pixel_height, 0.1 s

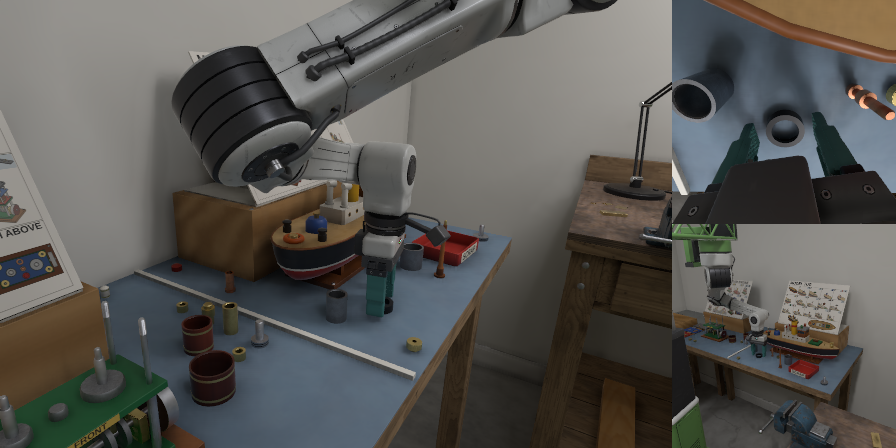R 86 357 669, 0 100 0, 32 0 95, 62. Base. Camera 376, 1 32 95, 100 -3 0

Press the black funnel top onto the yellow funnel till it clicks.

R380299015 B500500500
